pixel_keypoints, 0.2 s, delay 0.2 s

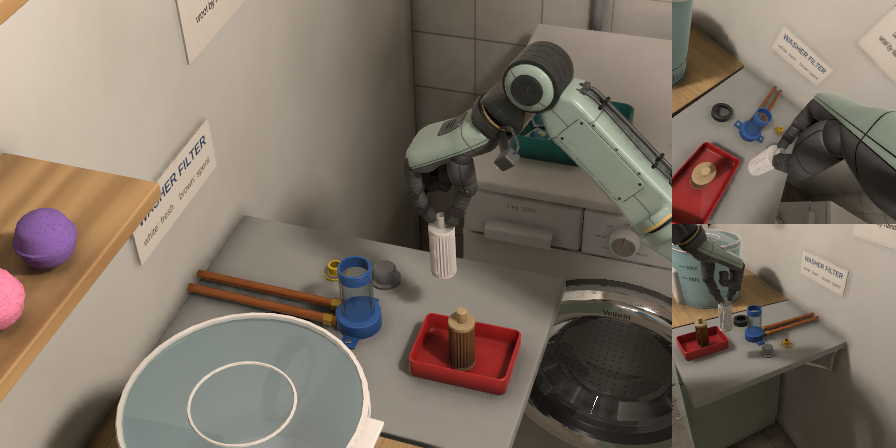R 144 -15 1535, 9 76 65, -92 -18 34, 0, tips 19 43 148, 21 71 150, 9 53 76, -13 51 67. Base. Camera 1198, -8 -76 -65

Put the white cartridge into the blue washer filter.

R530356490541464491530462490t501509497i501492498m500500500r500500501 B500500500
